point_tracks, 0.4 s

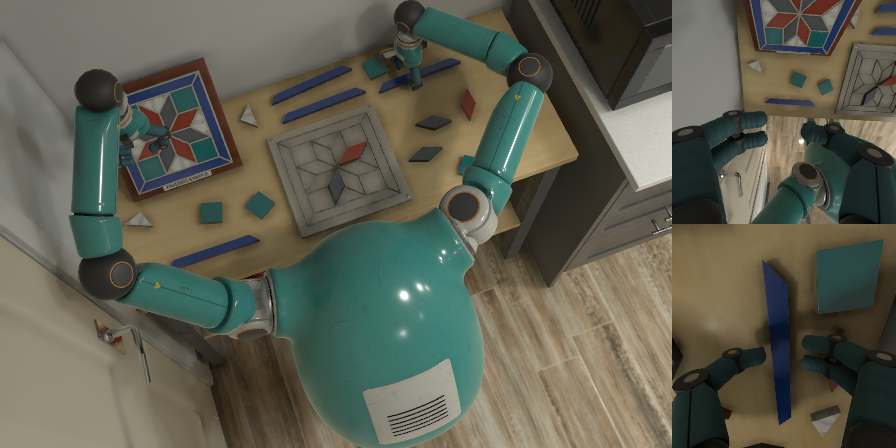R 178 -372 1887, 6 37 93, -37 -86 36, 35, tips 0 -26 129, 12 25 131, -12 25 131. L -373 -134 1453, 6 36 93, 94 -34 7, 32, tips 0 25 129, 12 -24 131, -12 -24 131. Base. Camera 1649, -6 -36 -93
0: (407.6, 46.0, 1.775)
1: (410.6, 82.6, 1.877)
2: (401.8, 65.5, 1.897)
3: (0.000, -0.026, 0.129)
4: (0.012, 0.025, 0.131)
5: (-0.012, 0.025, 0.131)
10: (120.6, 123.7, 1.341)
11: (154.1, 148.9, 1.455)
12: (128.2, 158.0, 1.452)
13: (0.000, 0.025, 0.129)
14: (0.012, -0.024, 0.131)
15: (-0.012, -0.024, 0.131)
base: (0.000, 0.000, 0.000)

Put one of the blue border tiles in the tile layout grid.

0: (418.7, 45.1, 1.782)
1: (419.9, 79.7, 1.886)
2: (413.2, 66.6, 1.901)
3: (0.000, -0.020, 0.129)
4: (0.012, 0.017, 0.131)
5: (-0.012, 0.017, 0.131)
10: (120.6, 123.7, 1.341)
11: (154.0, 149.0, 1.455)
12: (128.2, 158.0, 1.452)
13: (0.000, 0.025, 0.130)
